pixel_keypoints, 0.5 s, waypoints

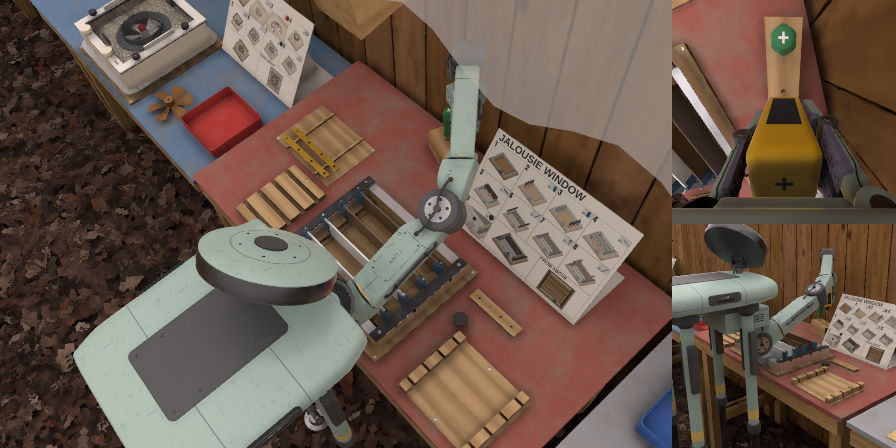R 331 -254 1645, 13 52 85, 93 -36 8, 41. Base. Camera 1520, -12 -52 -85

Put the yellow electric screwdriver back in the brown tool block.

R628309505617361505635350505 B500500500
